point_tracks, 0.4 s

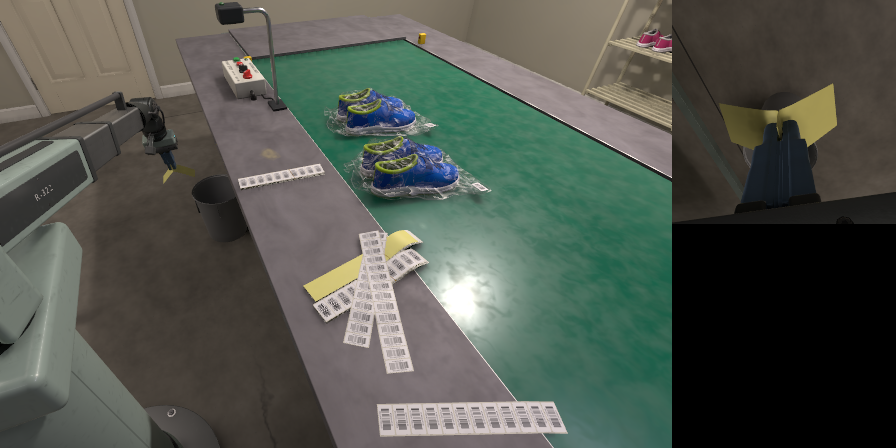R -567 -204 1272, 4 64 77, -96 25 -16, 2. Camera 1339, 1 -74 -67
0: (156.5, 135.3, 1.180)
1: (174.0, 163.2, 1.274)
2: (167.5, 164.6, 1.270)

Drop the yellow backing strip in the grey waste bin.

0: (166.3, 149.5, 1.286)
1: (183.1, 173.1, 1.383)
2: (176.5, 174.7, 1.380)
